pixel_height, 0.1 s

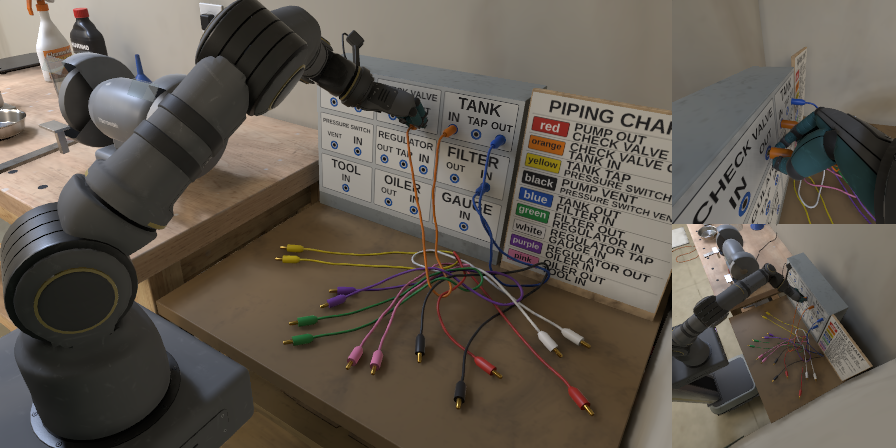R 134 315 867, 49 68 54, 74 -1 -67, 0, tips 8 31 103, 13 50 106, 5 38 53. Base. Camera 550, 0 51 86, 100 1 0

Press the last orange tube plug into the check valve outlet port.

R415121234500500500499t507518493i504477490m500500500 B500500500
